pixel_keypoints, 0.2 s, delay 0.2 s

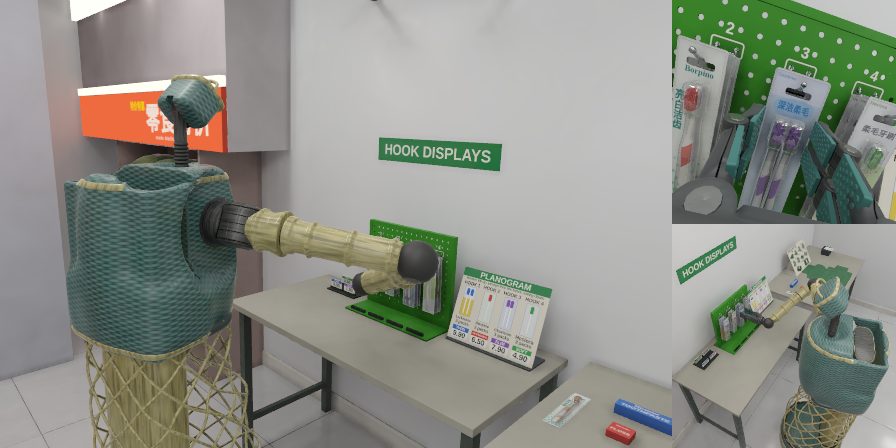R 270 177 1932, 73 -17 66, 68 16 -71, 51. Base. Camera 798, 2 -98 -21

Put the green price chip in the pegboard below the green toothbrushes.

R528573494542568496557570496 B500500500
